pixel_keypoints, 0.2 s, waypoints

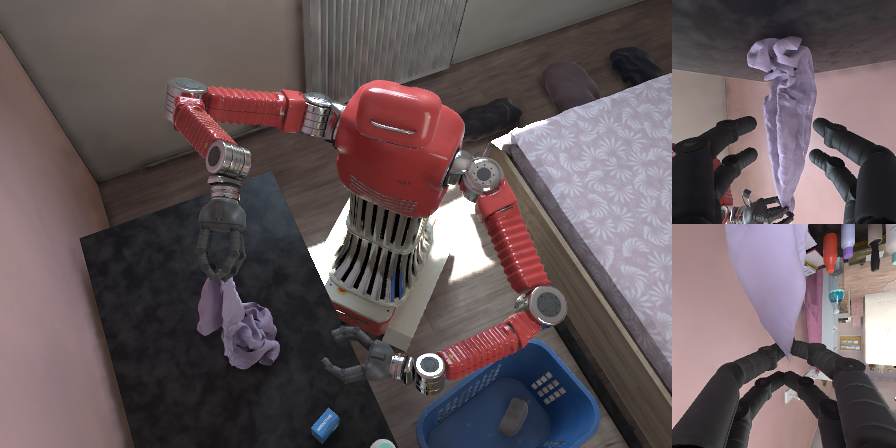R -239 100 1209, -7 98 -17, 100 7 0, 0, tips 18 -2 147, 18 13 147, -18 5 149, -18 -5 149. L -6 306 1451, -93 -16 32, -31 82 -48, 56, tips 18 36 147, 18 -35 147, -18 -36 146, -18 35 147. Camera 2355, 2 -47 -88

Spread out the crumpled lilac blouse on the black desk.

R389462473376550465387551465t500514493i500480491m500477488r500523488 L540704502487712500497664501i500500500m500500500r500500500
